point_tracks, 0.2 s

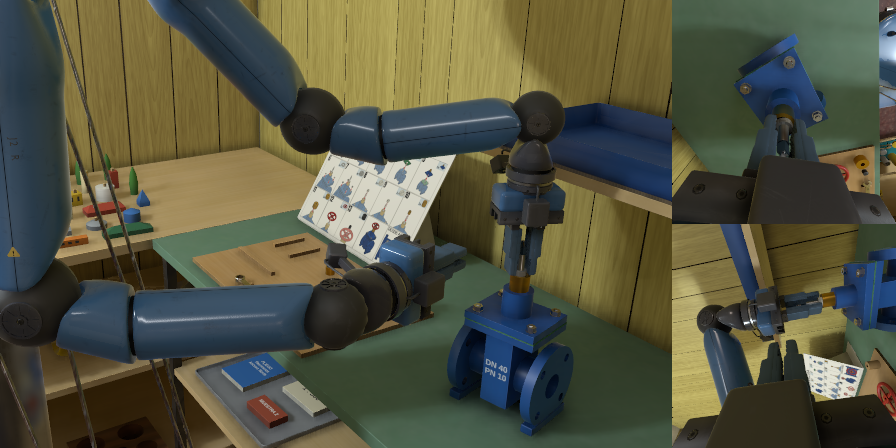R 152 44 1007, 69 -25 68, -2 93 36, 7. L 276 60 1155, -2 93 37, -99 2 -11, 19. Base. Camera 1497, 2 -93 -37
0: (392.5, 284.7, 0.925)
1: (452.2, 246.9, 1.002)
2: (450.7, 265.9, 1.012)
10: (528.0, 187.4, 1.111)
11: (506.8, 263.8, 1.153)
12: (531.9, 263.0, 1.157)
base: (0.000, 0.000, 0.000)

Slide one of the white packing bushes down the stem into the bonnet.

0: (392.8, 285.1, 0.925)
1: (452.5, 246.7, 1.002)
2: (450.9, 266.7, 1.012)
10: (528.8, 189.2, 1.111)
11: (508.7, 265.5, 1.153)
12: (531.3, 264.8, 1.157)
